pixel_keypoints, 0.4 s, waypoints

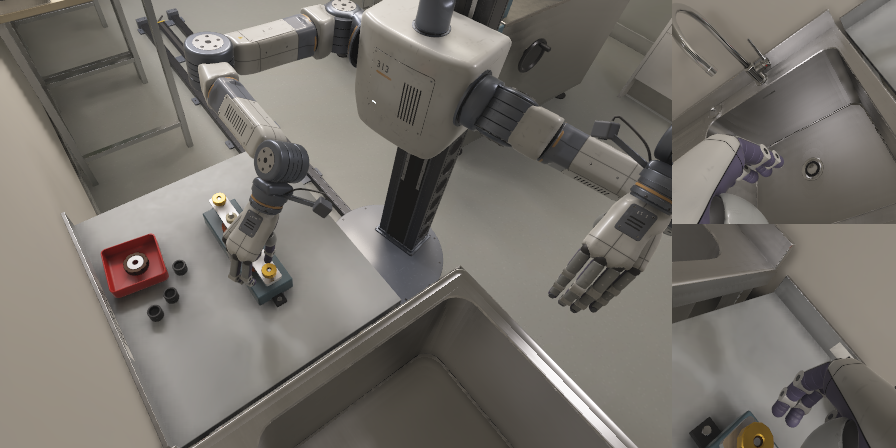R -149 84 840, -5 58 81, -58 65 -50, 39, tips 15 20 125, 24 74 125, 6 74 125, -10 40 66, -21 39 60. L 364 68 665, -5 58 81, 67 -58 46, 96, tips 15 12 123, 21 -106 124, 4 -106 125, -13 -107 122, -28 -104 102. Base. Camera 1673, 5 -58 -81

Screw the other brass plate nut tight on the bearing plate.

R435510505448548502431577506t500499500i500500500m500501500r500500500l500500500 L784498500754533500722604500 B500500500
